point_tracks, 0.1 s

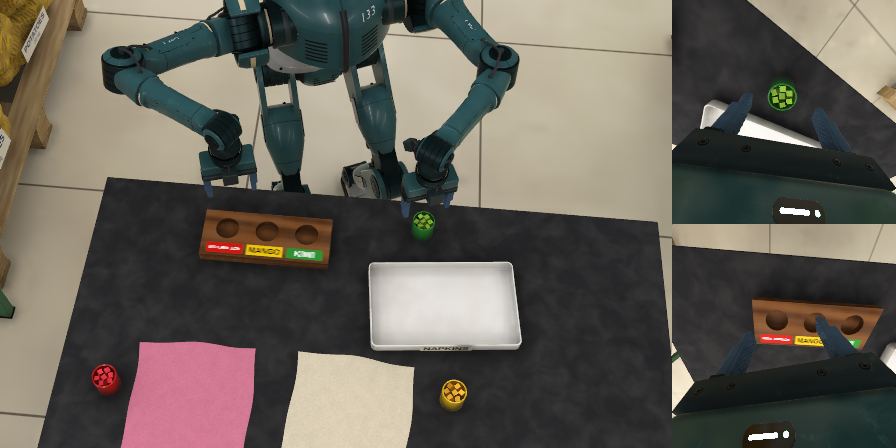R -227 -80 1963, -1 50 87, 98 -17 11, 84. L 198 -39 1993, 0 49 87, 96 -23 14, 84. Base. Camera 1812, 1 -50 -87
0: (225.6, 155.2, 1.858)
1: (206.8, 190.3, 1.957)
2: (254.3, 182.3, 1.968)
10: (430.0, 175.9, 1.888)
11: (447.2, 199.9, 2.000)
12: (402.3, 210.7, 1.986)
base: (0.000, 0.000, 0.000)

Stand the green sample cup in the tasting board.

0: (216.1, 173.5, 1.838)
1: (197.4, 207.9, 1.936)
2: (245.7, 200.9, 1.947)
10: (429.3, 179.2, 1.897)
11: (446.5, 203.3, 2.009)
12: (401.8, 214.0, 1.994)
